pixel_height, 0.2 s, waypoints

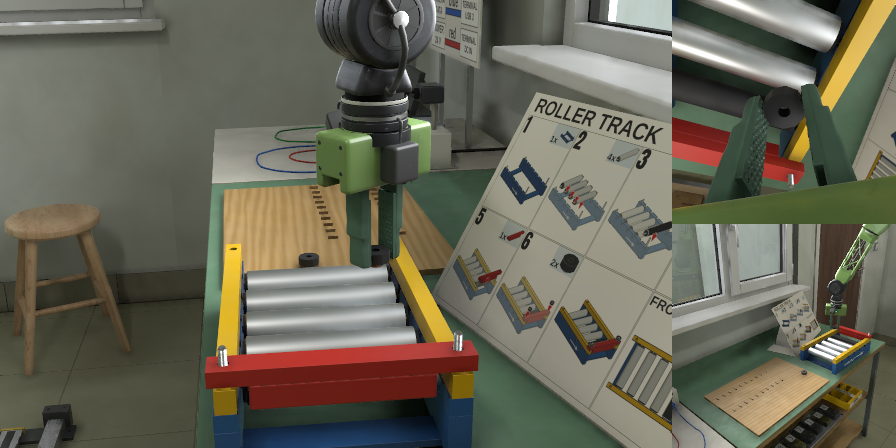R 34 292 732, 0 100 1, 76 -1 65, 28. Base. Camera 434, -1 32 95, 100 2 0

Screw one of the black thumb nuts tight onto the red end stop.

R400277141499466500472 B500500500
